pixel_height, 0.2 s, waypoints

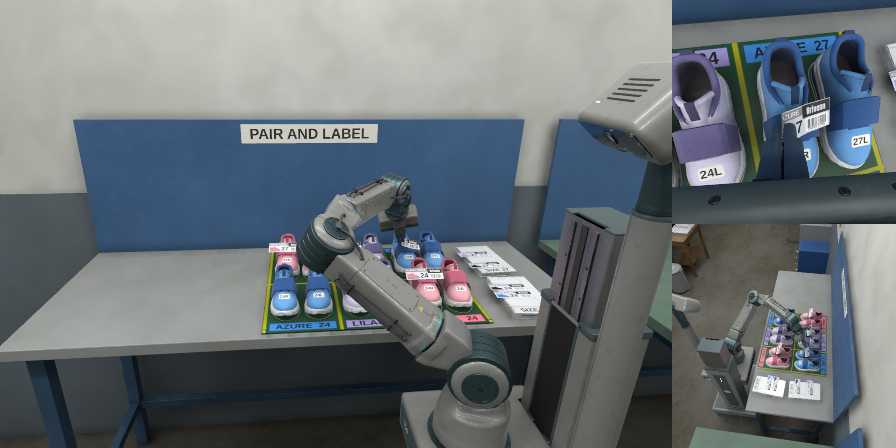R 202 478 1201, 21 84 51, 98 -21 -5, 0. Base. Camera 585, 0 34 94, 100 -1 0

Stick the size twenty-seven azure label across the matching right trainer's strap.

R400239100499489520501 B500500500
